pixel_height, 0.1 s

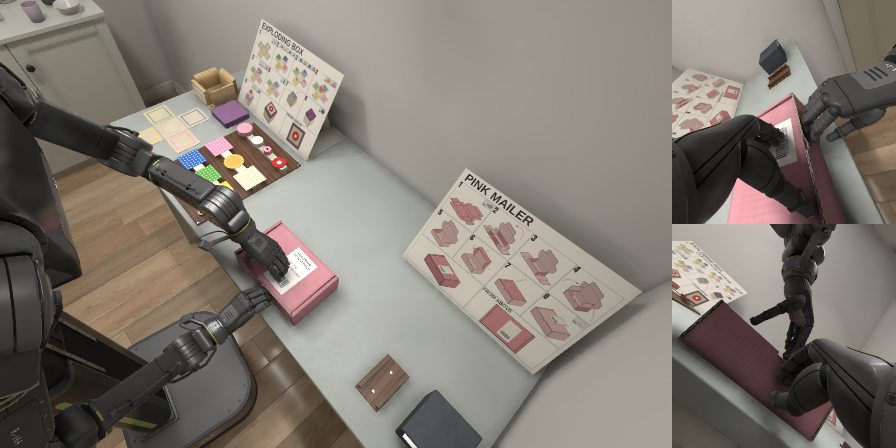R -144 821 337, 56 64 52, 47 -77 44, 14, tips 12 26 104, 17 53 105, 3 52 105, -10 53 102, -23 55 91. L -137 776 394, -3 100 2, -88 -3 47, 80, tips 12 8 104, 18 -87 105, 3 -82 106, -11 -88 102, -23 -86 87. Base. Camera 858, 4 82 57, 100 -5 0

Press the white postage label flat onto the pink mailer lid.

R259297037500500500501t500500500m500502501l500500500 L256273079500500502499i500500500m502500501r500500500l500501500 B500500500
